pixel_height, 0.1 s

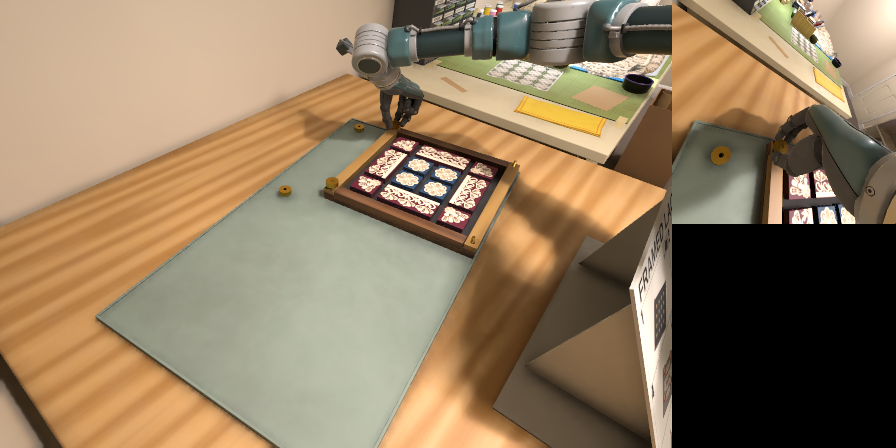R 154 471 896, 3 100 3, 77 -4 64, 16, tips 17 31 124, 24 62 125, 7 63 125, -10 43 56, -22 42 51. Base. Camera 522, 2 66 75, 100 -3 0

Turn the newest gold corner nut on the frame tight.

R394121051500497500485t500507499i499496499m500496499r500500499l501500500 B500500500
